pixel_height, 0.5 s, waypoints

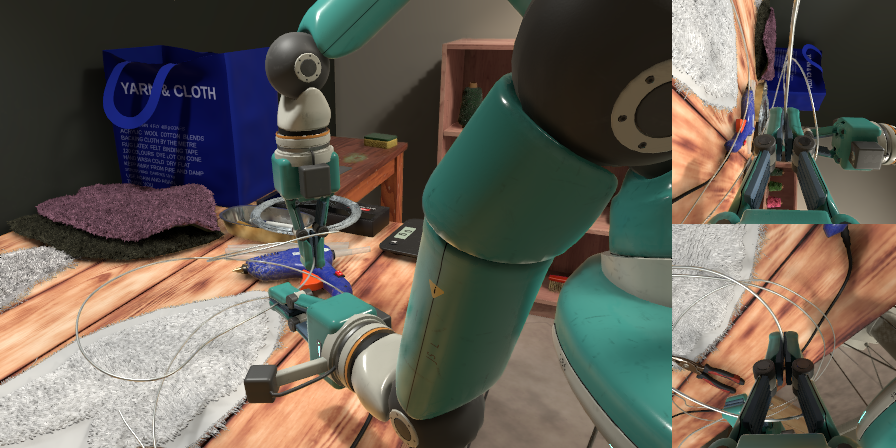R -37 300 642, 3 100 -2, 94 -2 34, 0. L -63 302 535, -57 5 82, -3 -100 5, 1. Camera 446, -1 37 93, 100 2 0

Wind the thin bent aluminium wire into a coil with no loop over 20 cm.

R311254147500500500499 L283298144500500500513
